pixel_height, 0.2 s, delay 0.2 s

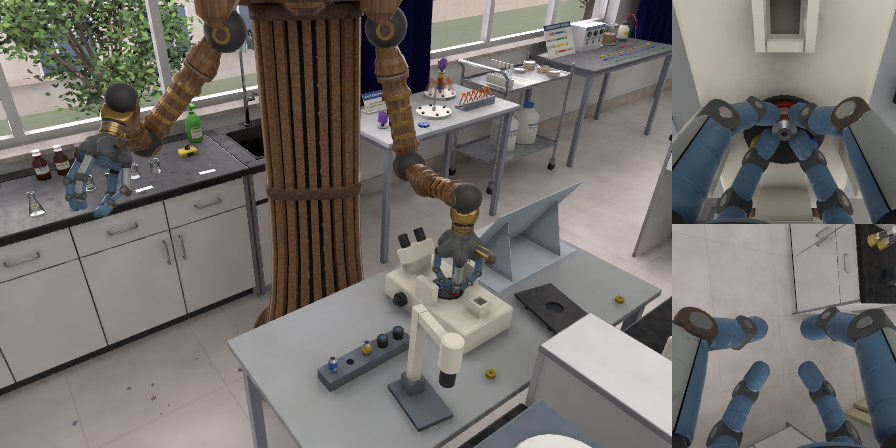R -594 604 1086, -18 71 -68, -98 -10 16, 50, tips 0 -35 179, 35 0 179, 0 35 179, -35 0 179. L 334 946 1210, 0 100 0, -18 0 -98, 19, tips 0 20 179, 19 0 179, 0 -19 179, -20 0 179. Base. Camera 1073, -1 52 85, 100 2 0

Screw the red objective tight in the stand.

R090205468500500500499t500500500i500500500m500500500r500500501 L455282126500545500484t500489494i484500491m500515491r514500492 B500500500
